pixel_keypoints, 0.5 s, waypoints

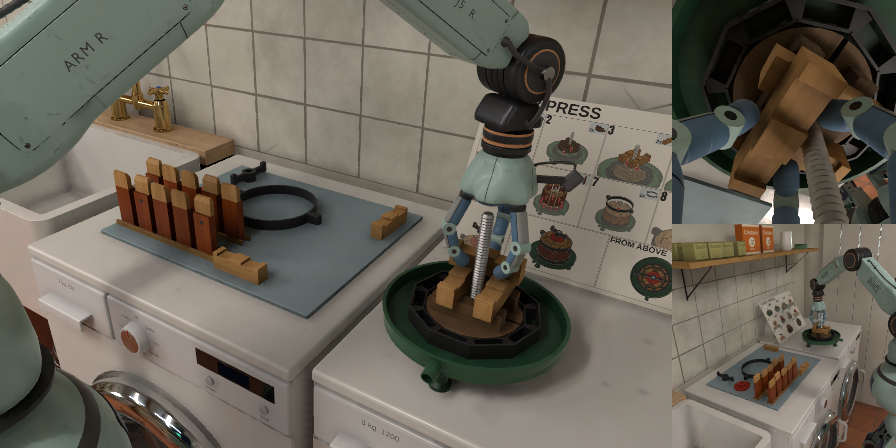R 201 44 766, -4 90 44, -55 34 -76, 42, tips 0 -26 148, 25 17 147, -25 17 147. Base. Camera 523, 1 -89 -46

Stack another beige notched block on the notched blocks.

R664308443655436457641463437t500491498i504501500m496501500
